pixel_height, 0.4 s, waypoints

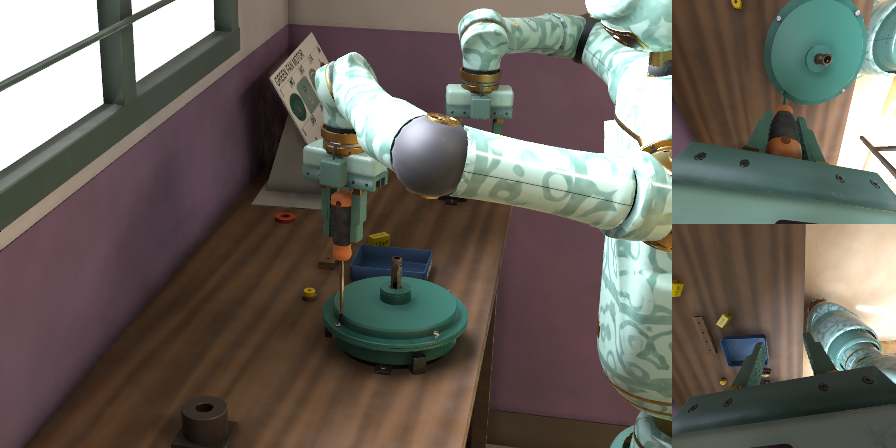R 251 610 1856, 0 100 0, 100 0 -4, 52. L 17 597 1470, -2 100 -2, 88 1 -48, 32. Base. Camera 801, 0 37 93, 100 -1 0

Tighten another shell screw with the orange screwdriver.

R475154192499500500500 L341228206502388502491 B500500500
